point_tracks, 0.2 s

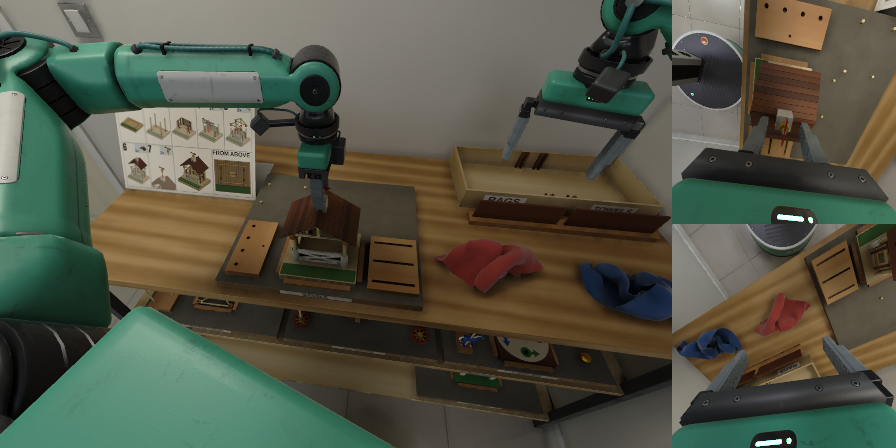R 339 -101 455, 0 69 73, -90 -32 30, 110. L -30 -62 556, 0 68 73, 14 -72 68, 46. Camera 574, 0 -69 -72
0: (599.0, 80.0, 0.368)
1: (596.5, 169.9, 0.436)
2: (504.4, 149.4, 0.475)
10: (317.0, 135.1, 0.468)
11: (322.5, 180.7, 0.578)
12: (316.5, 202.6, 0.533)

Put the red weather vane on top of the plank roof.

0: (599.0, 79.8, 0.368)
1: (596.5, 169.8, 0.435)
2: (504.4, 149.3, 0.475)
10: (316.8, 134.2, 0.467)
11: (322.6, 179.6, 0.578)
12: (316.2, 202.7, 0.531)
